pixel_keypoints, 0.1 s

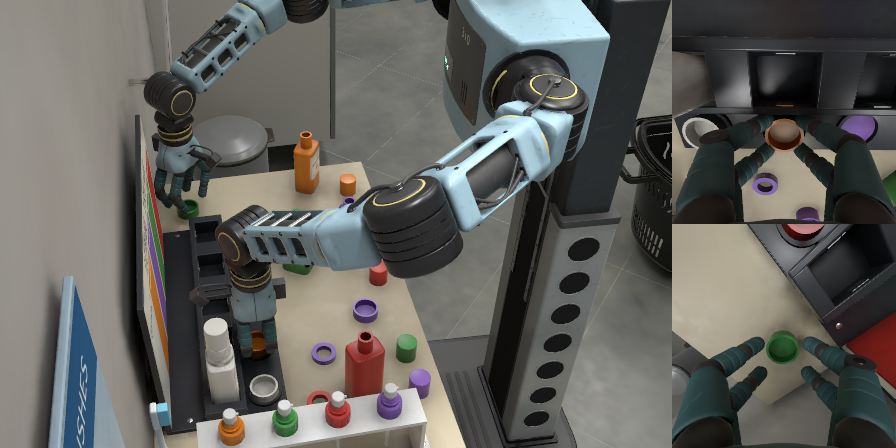R -284 -52 1497, -1 76 66, -48 57 -66, 39, tips 19 -28 131, 19 27 131, -19 27 131, -19 -27 131. L -124 182 1250, -1 76 66, -19 -64 74, 21, tips 19 19 130, 19 -19 130, -19 -18 130, -19 19 130. Base. Camera 1789, 0 -75 -66

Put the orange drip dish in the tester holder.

R341379500358446499341469501t500500500i500499500m500499500r500500500 L416588497419651499422685496t500504500i500497500m500497500r500503500 B500500500
